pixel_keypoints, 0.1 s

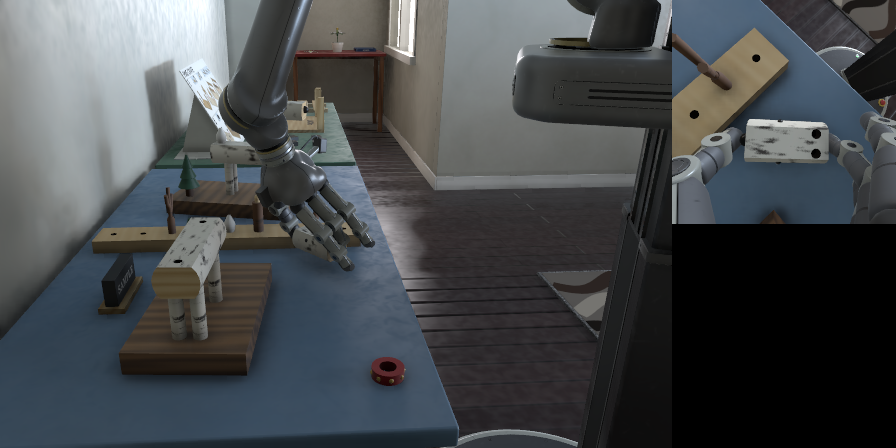R -35 23 1014, 33 75 57, 71 21 -67, 93, tips 0 -61 176, 30 96 176, 0 55 178, -30 99 175. Camera 438, 0 -93 -36

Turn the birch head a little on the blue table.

R455450507463518502499537509t500530497i500499501m500457491r500500500
